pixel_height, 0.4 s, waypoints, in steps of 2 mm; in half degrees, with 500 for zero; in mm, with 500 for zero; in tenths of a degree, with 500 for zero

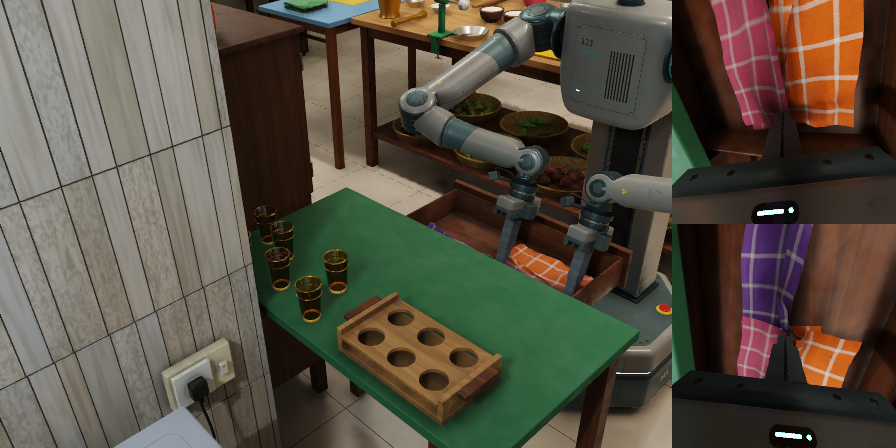R 359 989 1401, -26 94 -22, 72 34 61, 2. L 486 990 1251, -26 94 -22, 72 34 60, 1. Base. Camera 1648, -3 52 85, 100 7 0

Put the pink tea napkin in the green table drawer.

R500257331500500500520 L568291331500500500521 B500500500
